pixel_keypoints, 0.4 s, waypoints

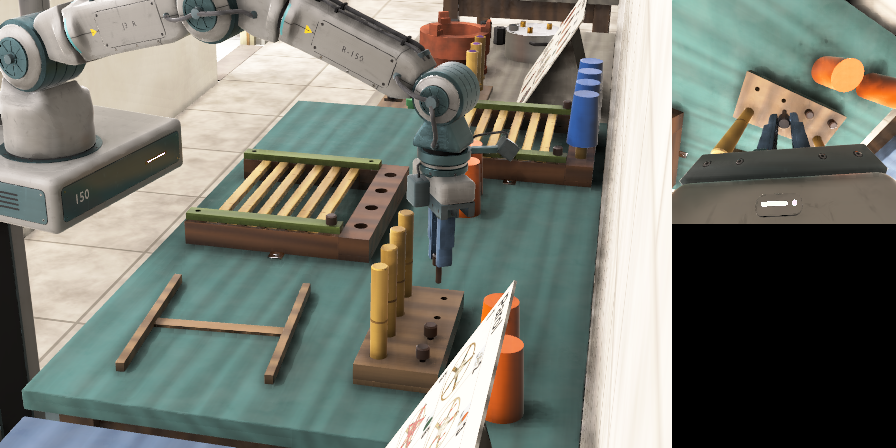R 141 40 1511, 0 92 39, 28 37 -89, 17. Base. Camera 1542, 0 -92 -40

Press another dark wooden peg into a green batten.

R584318497578442493583450502 B500500500
